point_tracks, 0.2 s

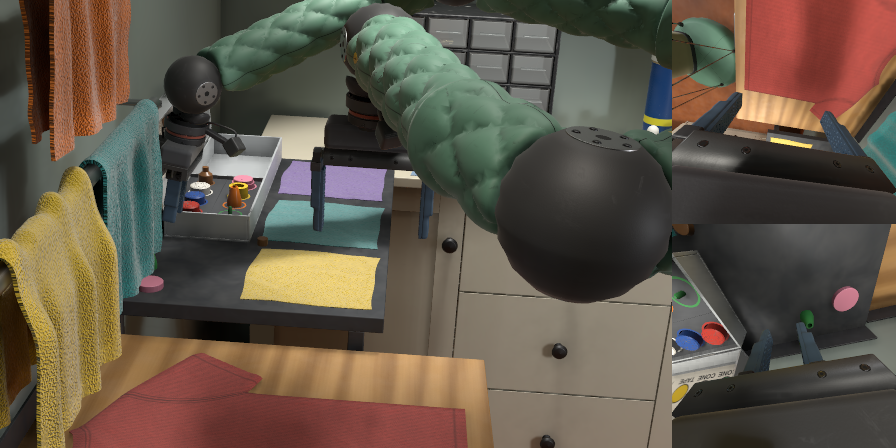R -259 -23 1730, -20 90 38, -10 36 -93, 35. L 40 -1 1256, -4 93 37, -99 -7 8, 110. Base. Camera 708, 4 -93 -37
0: (183.5, 137.8, 1.685)
1: (176.2, 202.4, 1.755)
2: (168.0, 214.4, 1.705)
10: (375.3, 121.5, 1.212)
11: (314.0, 217.6, 1.261)
12: (426.3, 225.8, 1.251)
base: (0.000, 0.000, 0.000)

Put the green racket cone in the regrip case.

0: (171.2, 151.6, 1.666)
1: (161.8, 215.9, 1.736)
2: (153.1, 228.3, 1.685)
10: (375.1, 121.6, 1.212)
11: (313.8, 217.8, 1.261)
12: (426.1, 225.9, 1.251)
